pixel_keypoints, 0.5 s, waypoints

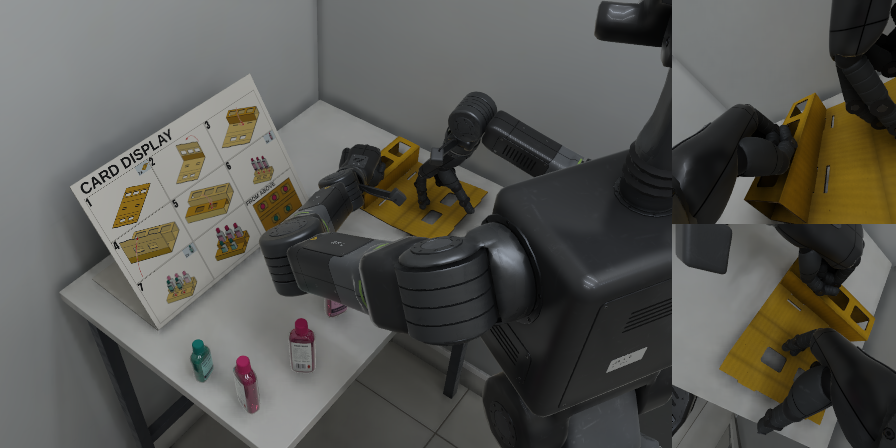R 221 -39 1471, 31 82 48, -71 -14 69, 96, tips 15 -8 124, 24 102 126, 7 103 126, -10 40 66, -21 39 60. L 77 -100 1550, 15 27 95, -22 95 -24, 0, tips 34 -68 98, 21 -42 63, 6 -41 64, -10 -37 58, -22 -37 55. Base. Camera 1074, 0 -70 -71

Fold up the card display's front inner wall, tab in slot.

R611396491634480513591457496t500509500i500492500m500491500r500500500l500500499 L529409508533445507535432507t498513511i500500500m500500500r500501501l500500499 B500500500
